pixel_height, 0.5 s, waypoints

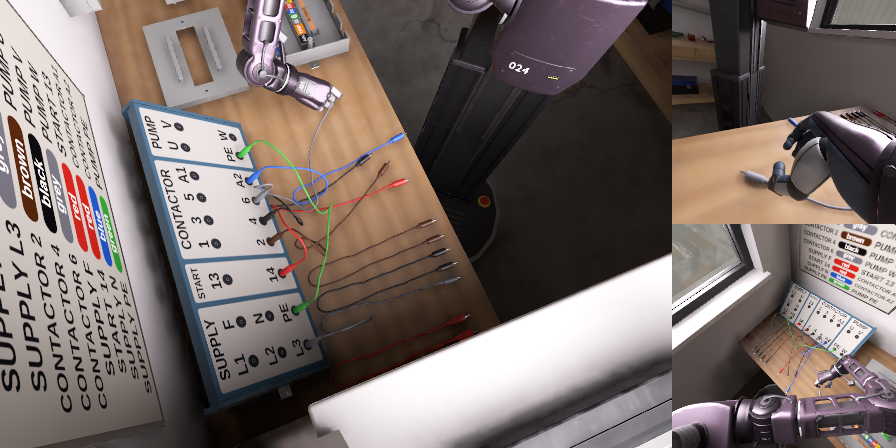R 16 877 637, 30 86 42, 89 -10 -44, 10, tips 14 23 91, 14 55 92, 5 37 63, -8 33 56, -18 32 50. Base. Camera 958, 4 94 34, 100 -4 0

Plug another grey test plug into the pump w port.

R324098063500499501501t500499500i500500500m500500500r500500500l500500500 B500500500
